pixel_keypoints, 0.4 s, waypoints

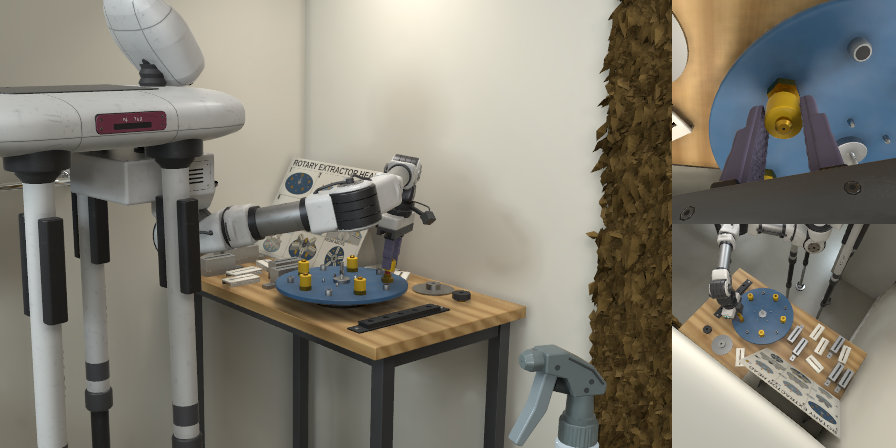R 126 90 2113, -14 96 25, -44 17 -88, 26. Base. Camera 595, 1 -98 -20

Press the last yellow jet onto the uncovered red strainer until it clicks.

R558490503552561497549564508 B500500500
